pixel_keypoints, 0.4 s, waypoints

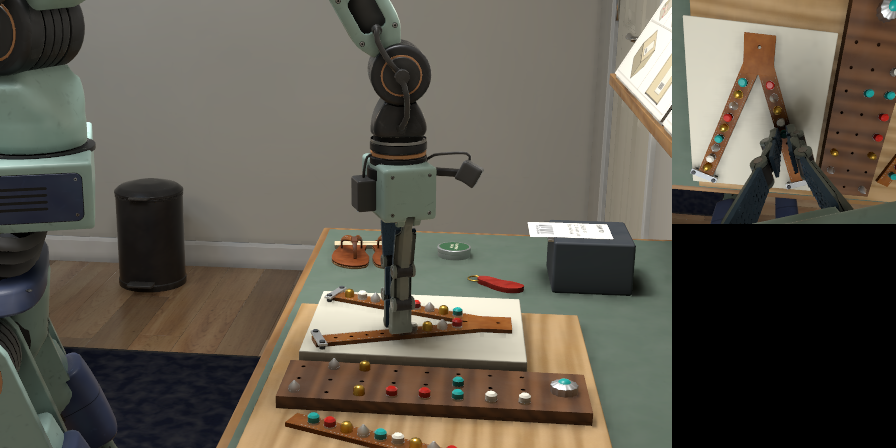R 72 103 1250, 1 96 27, 24 26 -94, 11. Base. Camera 498, 0 -96 -27

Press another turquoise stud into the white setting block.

R561495502557638498562647506 B500500500
